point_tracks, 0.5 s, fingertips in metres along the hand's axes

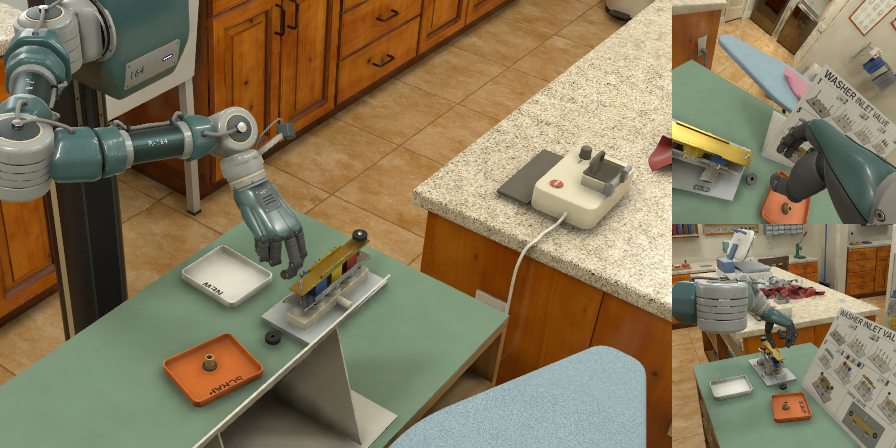R -90 60 1643, -4 81 59, 68 45 -57, 31, tips 15 24 124, 24 69 125, 7 70 125, -10 41 66, -21 39 59. Base. Camera 2045, 5 -80 -59
0: (279.0, 198.7, 1.573)
1: (267.8, 253.5, 1.658)
2: (288.7, 268.7, 1.629)
3 thumb: (0.015, 0.024, 0.124)
4 index: (0.024, 0.069, 0.125)
5 middle: (0.007, 0.070, 0.125)
6 ring: (-0.010, 0.041, 0.066)
7 little: (-0.021, 0.039, 0.059)
base: (0.000, 0.000, 0.000)

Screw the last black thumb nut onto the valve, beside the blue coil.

0: (273.4, 254.6, 1.624)
1: (260.3, 305.2, 1.708)
2: (284.1, 319.0, 1.684)
